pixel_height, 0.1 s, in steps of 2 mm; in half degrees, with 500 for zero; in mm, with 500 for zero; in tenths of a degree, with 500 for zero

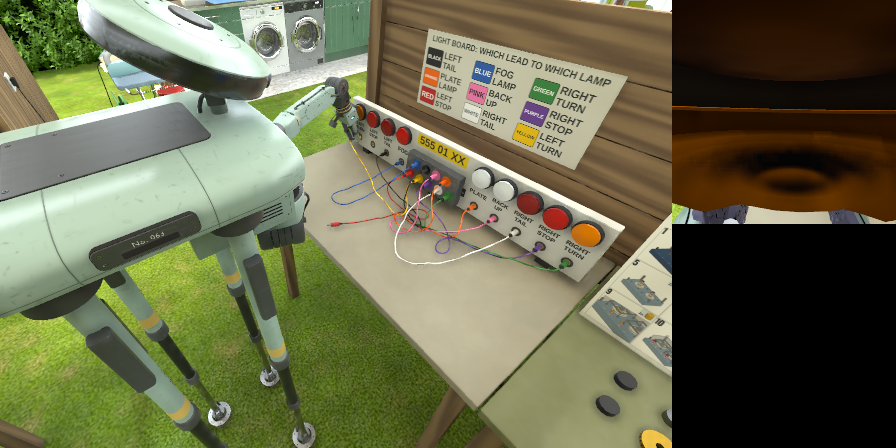R 72 668 1276, 31 92 22, 60 -1 -80, 24. Base. Camera 1559, -1 68 73, 100 1 0

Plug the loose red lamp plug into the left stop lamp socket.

R353135448 B500500500
